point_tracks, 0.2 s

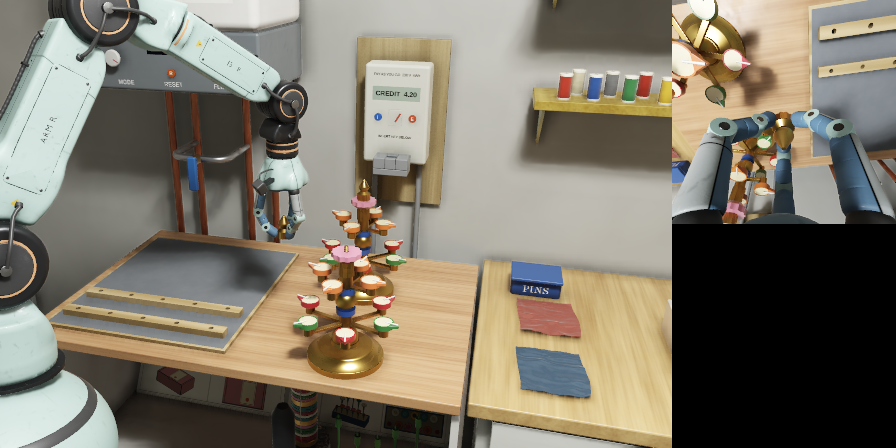R -101 11 1232, -1 92 38, -61 -31 73, 20, tips 0 -19 145, 15 9 146, -16 9 146. Base. Camera 676, 0 -93 -38
0: (281.7, 169.1, 1.186)
1: (288.6, 231.8, 1.218)
2: (277.1, 225.2, 1.247)
3: (0.000, -0.019, 0.145)
4: (0.015, 0.009, 0.146)
5: (-0.016, 0.009, 0.146)
base: (0.000, 0.000, 0.000)

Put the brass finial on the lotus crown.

0: (300.7, 161.8, 1.137)
1: (307.0, 225.7, 1.175)
2: (296.4, 222.6, 1.190)
3: (0.000, -0.007, 0.140)
4: (-0.001, 0.000, 0.137)
5: (0.001, 0.000, 0.137)
